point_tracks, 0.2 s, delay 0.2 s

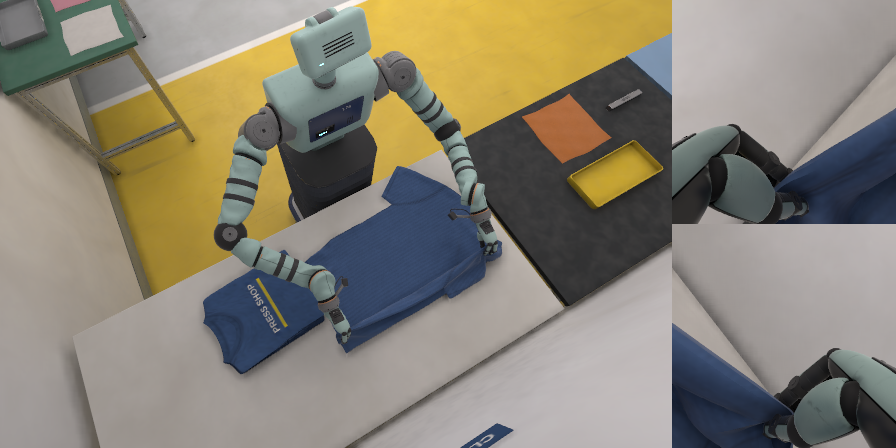R 28 349 1090, 13 76 63, 42 53 -73, 0, tips 10 31 105, 18 39 104, 3 39 105. L 498 93 1177, 22 72 66, -35 -57 74, 0, tips 12 -29 105, 18 -41 105, 4 -40 106. Base. Camera 2051, -3 -36 -93
0: (339.3, 313.1, 1.014)
1: (342.8, 334.0, 1.097)
2: (345.7, 339.0, 1.083)
3: (0.010, 0.031, 0.105)
4: (0.018, 0.039, 0.104)
5: (0.003, 0.039, 0.105)
10: (487.5, 225.1, 1.098)
11: (483.1, 249.1, 1.185)
12: (487.1, 252.9, 1.170)
13: (0.012, -0.029, 0.105)
14: (0.018, -0.041, 0.105)
15: (0.004, -0.040, 0.106)
base: (0.000, 0.000, 0.000)

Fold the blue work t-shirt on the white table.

0: (335.5, 306.2, 1.056)
1: (339.1, 327.6, 1.138)
2: (341.7, 332.4, 1.123)
3: (0.017, 0.065, 0.088)
4: (0.014, 0.019, 0.092)
5: (0.005, 0.029, 0.099)
10: (478.4, 223.3, 1.139)
11: (475.7, 246.9, 1.224)
12: (479.6, 250.4, 1.209)
13: (0.017, -0.064, 0.088)
14: (0.015, -0.020, 0.094)
15: (0.005, -0.028, 0.098)
